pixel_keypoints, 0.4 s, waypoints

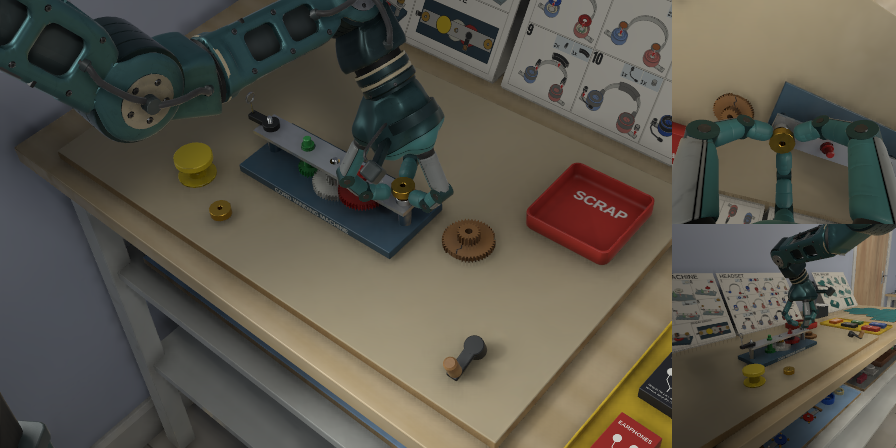R 76 -34 1155, 9 68 73, -66 -50 55, 27, tips 0 -23 136, 18 11 136, -19 11 135. Base. Camera 894, -9 -68 -72

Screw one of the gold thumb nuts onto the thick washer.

R559336500587451511543458489t500500500i501501500m500500500 B500500500
